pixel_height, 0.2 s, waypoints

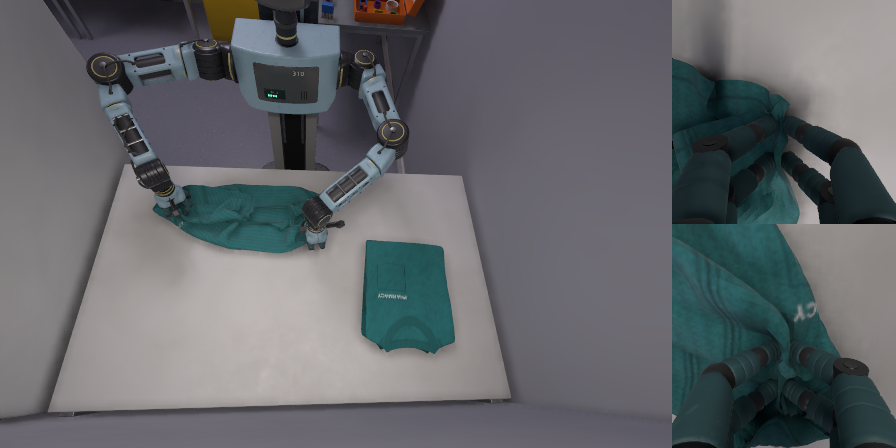R -441 1027 524, 0 100 0, -86 0 -50, 0, tips 19 -8 131, 19 8 132, -19 6 126, -19 -11 127. L 20 1032 425, 0 100 0, 20 0 -98, 0, tips 19 4 131, 19 -12 131, -19 -13 131, -19 3 132. Base. Camera 1056, 8 90 43, 100 -9 0

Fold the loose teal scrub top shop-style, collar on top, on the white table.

R176206053499486500500t500530481i500460467m500474482r500527484 L315237048500502500500t500471480i500540469m500542470r500459465
